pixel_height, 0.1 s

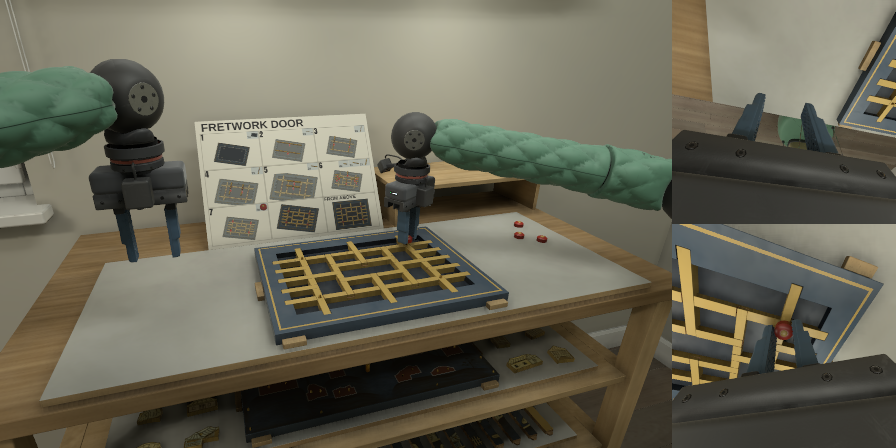R 148 360 793, 0 100 0, 69 0 72, 21. L -260 260 528, 0 100 0, 96 0 28, 45. Base. Camera 416, 0 39 92, 100 1 0

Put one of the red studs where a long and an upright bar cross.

R406235054500500500479 L153249156 B500500500
